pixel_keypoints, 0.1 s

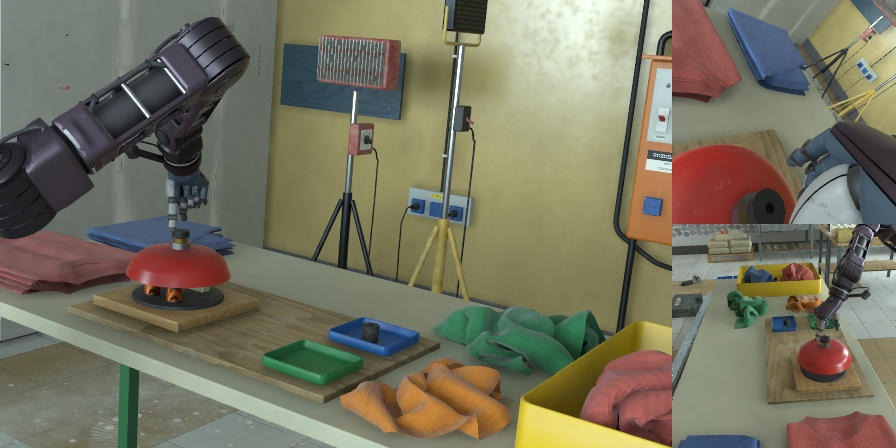R -276 -6 1578, -8 98 20, 5 -20 98, 58, tips 13 -10 104, 13 87 105, 5 36 62, -8 33 55, -18 33 50. Base. Camera 505, 7 -98 -20

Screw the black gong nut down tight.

R335370482327479480338466484t500500500i500502499m500500500r500500499l500500500 B500500500
